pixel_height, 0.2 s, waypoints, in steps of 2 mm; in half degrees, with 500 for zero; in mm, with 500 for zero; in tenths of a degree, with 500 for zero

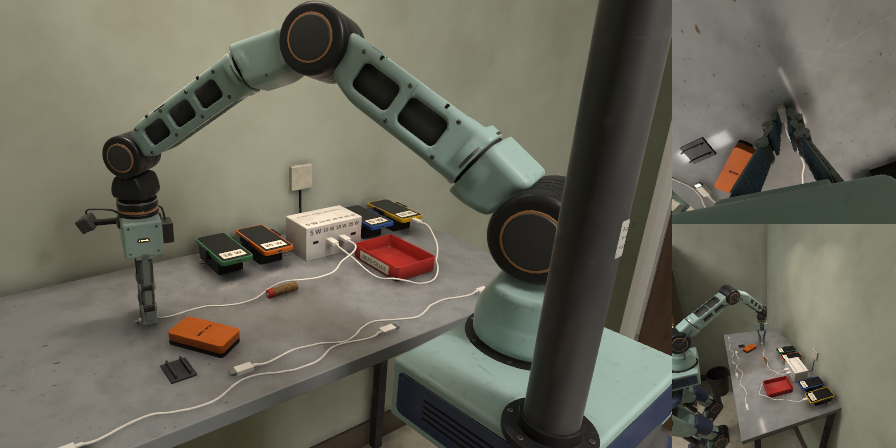R -312 495 844, -1 100 0, -41 -1 91, 11. Base. Camera 1316, 1 36 93, 100 -3 0

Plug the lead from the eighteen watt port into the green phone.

R147306414500501500489 B500500500
